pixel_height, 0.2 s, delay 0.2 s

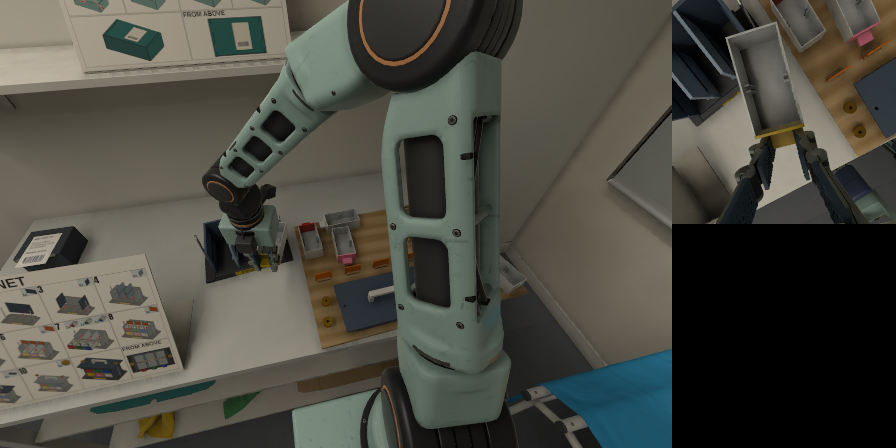R -166 562 395, -1 99 11, 100 1 -6, 26. Base. Head -12 47. Camera 740, 0 73 68, 100 0 0

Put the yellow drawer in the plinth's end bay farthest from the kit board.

R228286163504453501474 B500500500
